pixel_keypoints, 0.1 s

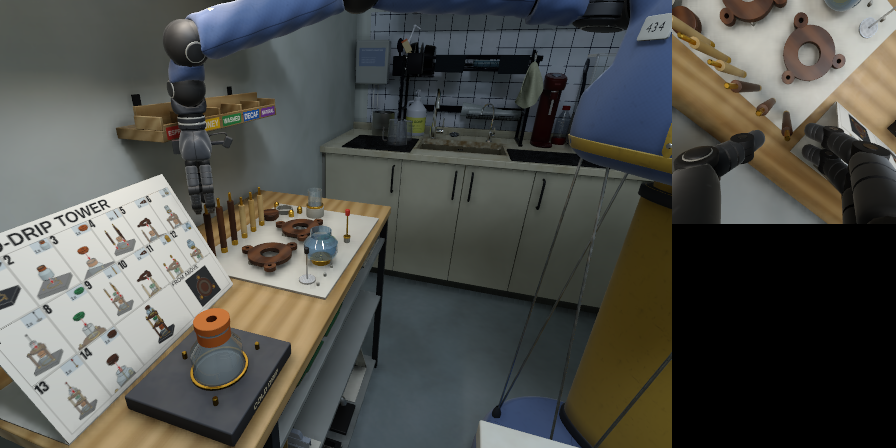R -332 -59 903, -1 91 42, 33 40 -86, 49, tips 0 -36 177, 15 36 178, -15 35 178. Base. Camera 492, 1 -91 -40

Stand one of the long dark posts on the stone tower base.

R362396502369460498369472507t500505500i500495500m500496500 B500500500
